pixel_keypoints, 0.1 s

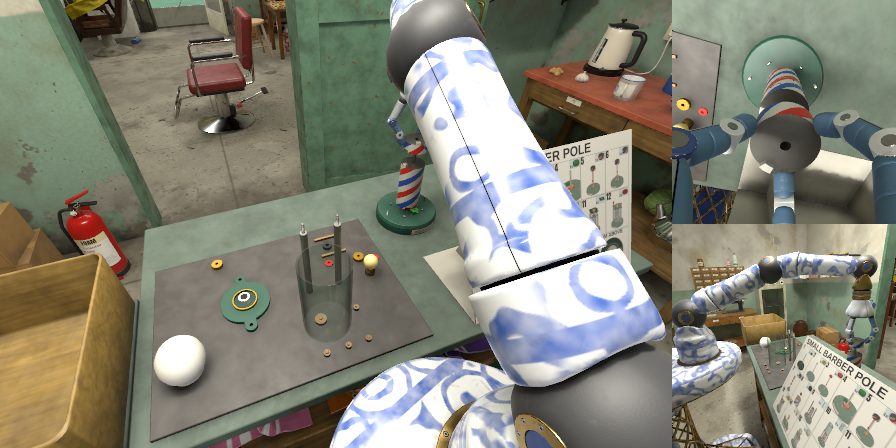R 180 -192 755, 3 75 66, 99 -10 6, 50, tips 0 -32 146, 29 17 146, -29 17 146. Base. Camera 589, -1 -75 -66

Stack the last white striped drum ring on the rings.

R586291502567374503591371502t500509498i489494496m511494496 B500500500
